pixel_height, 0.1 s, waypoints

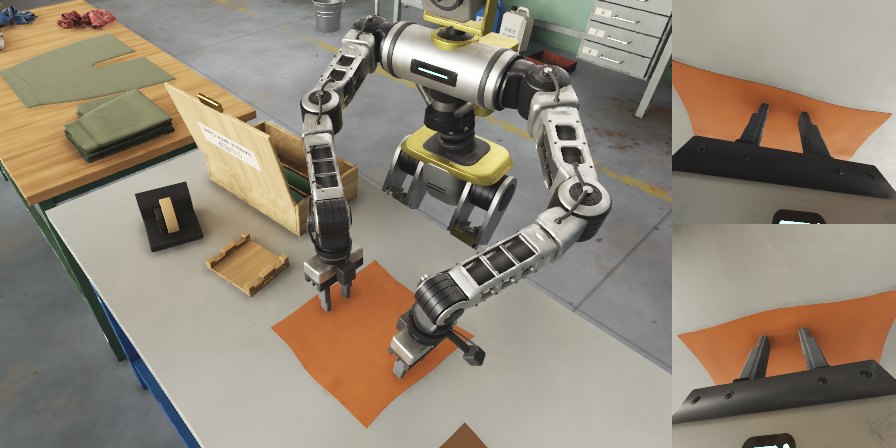R -1 766 652, 3 100 -4, 75 0 66, 41. L 132 765 502, -11 99 13, -75 0 -66, 43. Base. Camera 780, 0 66 76, 100 0 0

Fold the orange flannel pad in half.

R335298012501500499495 L409362014499500499492 B500500500
